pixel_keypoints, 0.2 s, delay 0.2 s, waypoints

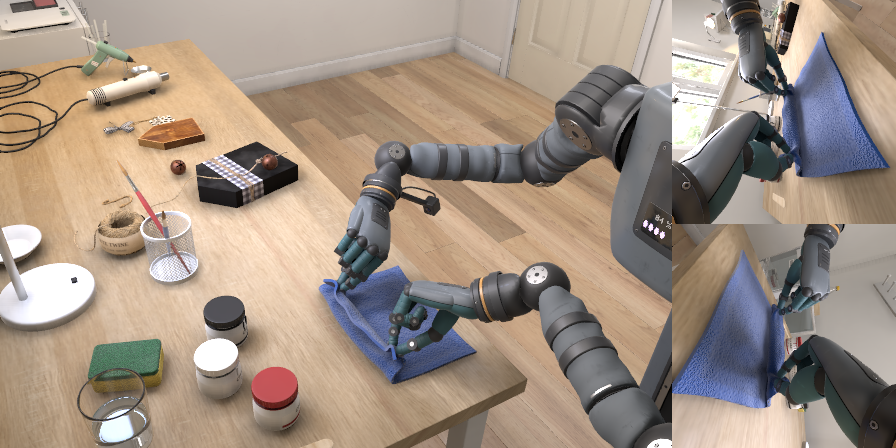R 14 93 1008, -58 79 22, 18 38 -91, 0, tips 15 38 124, 17 55 125, 7 45 63, -10 43 56, -22 42 51. L 90 171 899, -58 79 22, 65 60 -46, 0, tips 15 -39 123, 16 -55 124, 7 -45 63, -10 -43 56, -22 -42 51. Camera 1457, 0 -81 -58

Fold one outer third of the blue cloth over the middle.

R551497500507582500509590500t501509497i501492497m500500500r500500500l500500500 L612582500565686500556671500t501494498i501507498m500500500r500500500l500500500
